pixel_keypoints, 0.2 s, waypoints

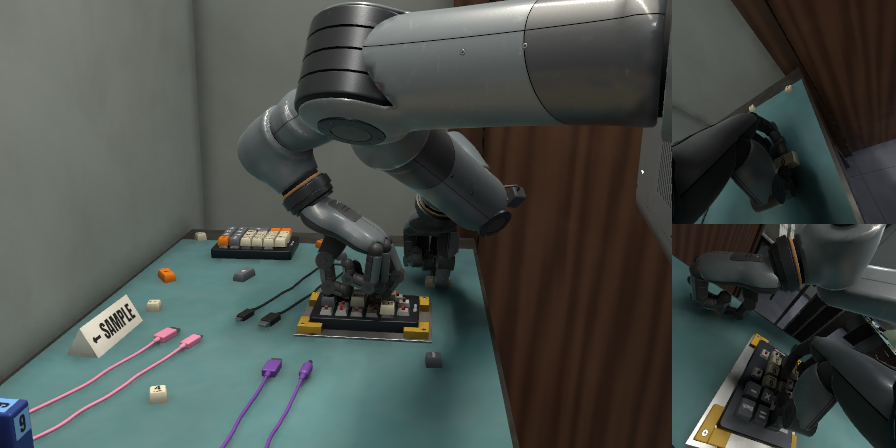R 30 96 866, 0 97 24, 96 7 -28, 9, tips 17 28 107, 25 64 110, 6 44 70, -13 40 62. L 144 89 1009, 0 96 26, 15 26 -95, 4, tips 17 -31 107, 25 -60 108, 6 -44 71, -13 -40 63. Camera 348, 0 -97 -26

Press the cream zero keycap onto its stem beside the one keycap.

R523472500510608500536612499t500500500i500500500m500500504r500500503 L600468499599590502594583497t501498499i500503499m500500497r500500497
